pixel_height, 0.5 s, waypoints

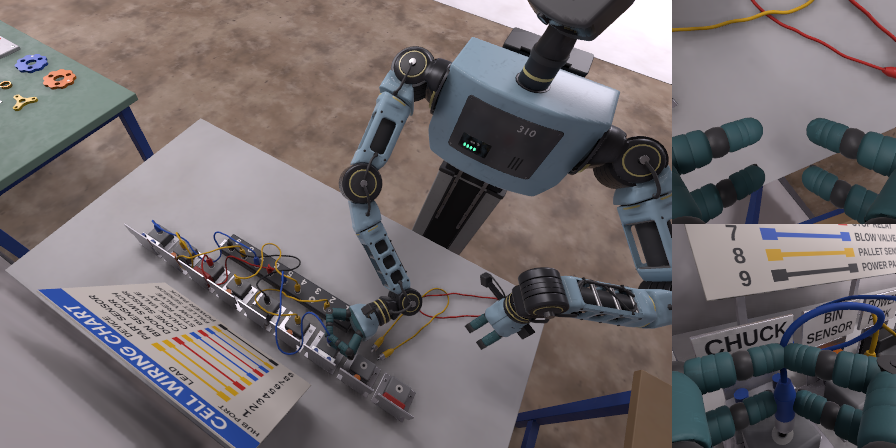R 26 847 223, -89 8 -45, -45 -1 89, 0, tips 19 -5 107, 19 6 107, -19 13 108, -19 -12 107. L 390 775 236, 0 100 1, 89 -1 46, 25, tips 19 21 109, 19 -20 109, -19 -21 109, -19 20 109. Base. Camera 930, 5 84 54, 100 -6 0

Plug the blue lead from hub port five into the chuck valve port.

R323341068503499494500t500508493i500487489m500485488r500515489 L488328154500500500499t500499500i500500500m500499500r500500500 B500500500
